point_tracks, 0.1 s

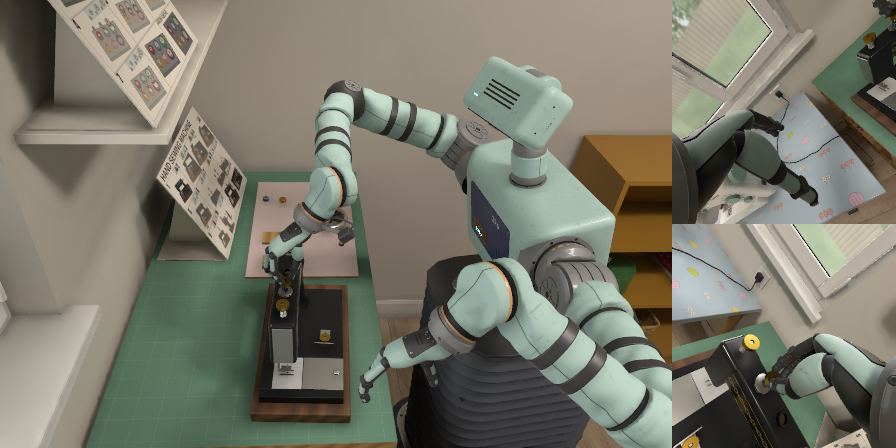R -96 100 1034, -2 80 59, -94 18 -28, 6, tips 13 30 104, 20 49 106, 6 48 105. L 89 225 752, -3 80 59, 98 -9 16, 81, tips 13 10 103, 18 -89 104, 3 -90 105. Base. Camera 966, 3 -81 -59
0: (282.5, 225.0, 0.963)
1: (291.1, 273.9, 1.037)
2: (278.1, 276.6, 1.030)
3: (0.013, 0.030, 0.104)
4: (0.020, 0.049, 0.106)
5: (0.006, 0.048, 0.105)
10: (408.1, 324.8, 0.681)
11: (433.4, 379.8, 0.760)
12: (363.7, 389.5, 0.744)
13: (0.013, 0.010, 0.103)
14: (0.018, -0.089, 0.104)
15: (0.003, -0.090, 0.105)
base: (0.000, 0.000, 0.000)

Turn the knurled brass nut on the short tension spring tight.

0: (282.1, 226.5, 0.965)
1: (291.0, 277.5, 1.034)
2: (277.5, 275.8, 1.037)
4: (0.019, 0.048, 0.105)
5: (0.006, 0.050, 0.106)
10: (407.7, 324.7, 0.681)
11: (433.0, 379.7, 0.760)
12: (363.3, 389.4, 0.744)
